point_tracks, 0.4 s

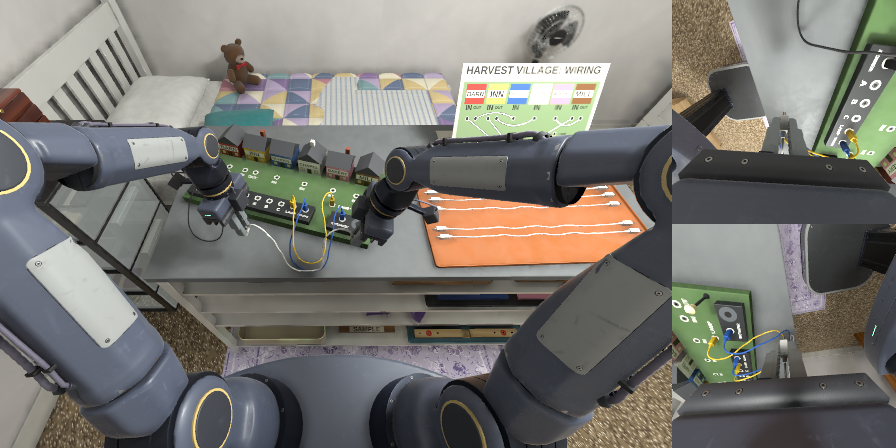R 45 29 648, -34 52 78, -10 81 -58, 11. L -215 9 699, 16 64 75, 27 -76 59, 11. Base. Head 0 54. Camera 696, 0 -58 -81
0: (381.9, 204.7, 0.554)
1: (356.4, 230.5, 0.657)
2: (355.5, 242.6, 0.639)
10: (218.3, 189.0, 0.609)
11: (244.8, 221.6, 0.708)
12: (238.8, 231.9, 0.690)
base: (0.000, 0.000, 0.000)
head: (0.000, 0.951)

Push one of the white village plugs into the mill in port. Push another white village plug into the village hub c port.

0: (377.8, 182.3, 0.605)
1: (346.3, 208.5, 0.698)
2: (345.7, 215.4, 0.686)
10: (216.5, 190.7, 0.648)
11: (248.6, 224.9, 0.732)
12: (243.9, 231.1, 0.721)
